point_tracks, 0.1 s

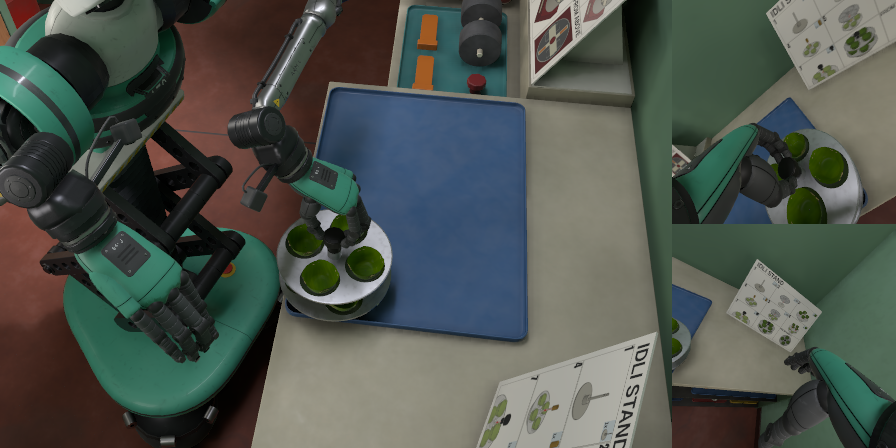R -192 99 877, 1 61 79, 85 42 -33, 96, tips 15 -12 123, 21 106 124, 4 106 125, -13 107 122, -28 104 102. L -4 17 1168, 1 61 79, -98 -13 12, 24, tips 15 -27 124, 23 -67 125, 6 -67 125, -9 -41 57, -21 -41 52. Base. Camera 1073, -1 -61 -79
0: (144.0, 248.7, 0.782)
1: (126.9, 287.4, 0.896)
2: (206.2, 333.9, 0.858)
3: (0.015, -0.012, 0.123)
4: (0.021, 0.106, 0.124)
5: (0.004, 0.106, 0.125)
6: (-0.013, 0.107, 0.122)
7: (-0.028, 0.104, 0.102)
10: (330.9, 182.0, 1.073)
11: (318.0, 232.0, 1.170)
12: (346.8, 236.0, 1.165)
13: (0.015, -0.027, 0.124)
14: (0.023, -0.067, 0.125)
15: (0.006, -0.067, 0.125)
16: (-0.009, -0.041, 0.057)
17: (-0.021, -0.041, 0.052)
base: (0.000, 0.000, 0.000)

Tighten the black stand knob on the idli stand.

0: (144.7, 249.4, 0.781)
1: (127.5, 287.9, 0.896)
2: (206.8, 334.5, 0.858)
10: (332.0, 185.6, 1.078)
11: (323.5, 233.5, 1.177)
12: (341.3, 240.1, 1.170)
13: (0.018, -0.055, 0.114)
14: (0.021, -0.051, 0.120)
15: (0.005, -0.053, 0.120)
16: (-0.010, -0.042, 0.057)
17: (-0.021, -0.040, 0.052)
